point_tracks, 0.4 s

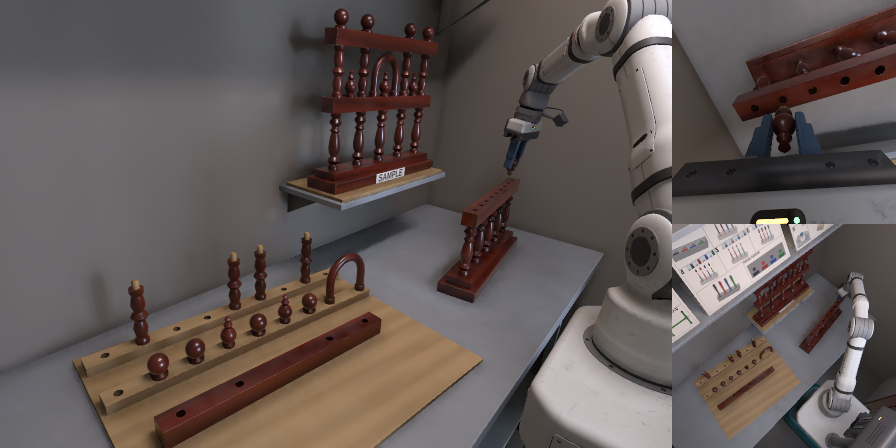R 487 -169 1168, -15 88 44, -74 20 -65, 25. Base. Camera 494, 6 -93 -36
0: (525.6, 119.2, 1.115)
1: (514.2, 161.3, 1.183)
2: (506.6, 163.0, 1.153)
base: (0.000, 0.000, 0.000)

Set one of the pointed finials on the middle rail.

0: (524.6, 127.1, 1.121)
1: (511.3, 169.0, 1.181)
2: (507.9, 169.9, 1.168)
